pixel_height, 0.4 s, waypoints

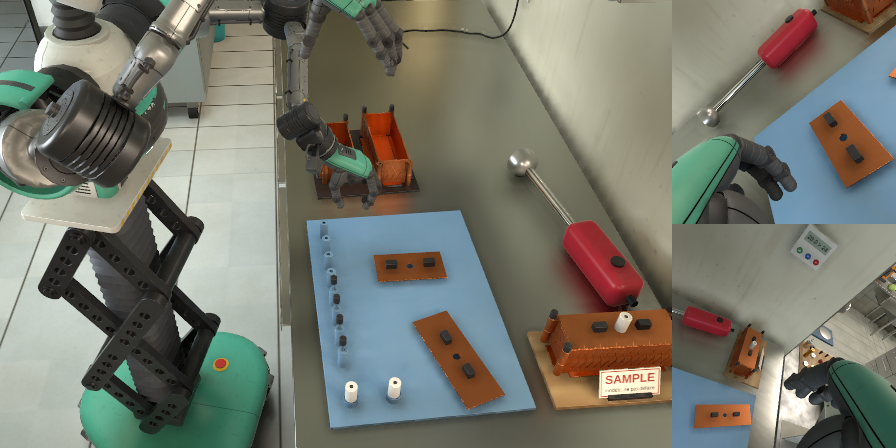R 21 412 778, 0 100 0, 98 0 -18, 96, tips 15 -12 123, 21 106 124, 4 106 125, -13 107 122, -28 104 102. L 45 851 984, 1 100 1, -99 1 -12, 36, tips 15 -21 125, 24 -72 125, 6 -73 125, -10 -40 66, -21 -39 60. Base. Camera 990, 1 68 73, 100 -1 0

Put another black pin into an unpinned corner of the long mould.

R347054578500500500500 L333262122499501500501t500500500i500500500m500500500r500500500l500500500 B500500500
